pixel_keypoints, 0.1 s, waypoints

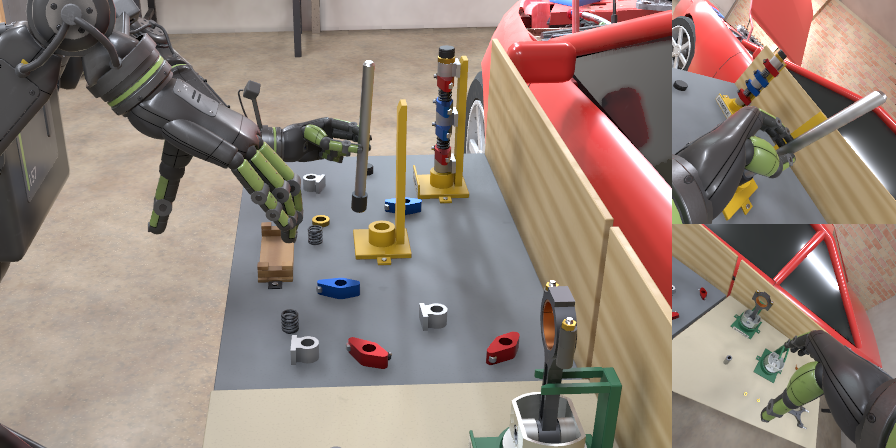R -102 -4 839, 1 89 46, 100 -2 1, 96, tips 15 -12 123, 21 106 124, 4 106 125, -13 107 122, -28 104 102. L 42 -137 1610, 87 29 -40, -49 41 -77, 13, tips 15 -32 124, 25 -60 125, 7 -61 125, -10 -43 56, -22 -41 51. Base. Camera 816, -2 -89 -46

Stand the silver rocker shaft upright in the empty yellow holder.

R377304499323496499451492499 L466366497526388504530382499t506469487i497515494m499516492r500500500l501501500 B500500500
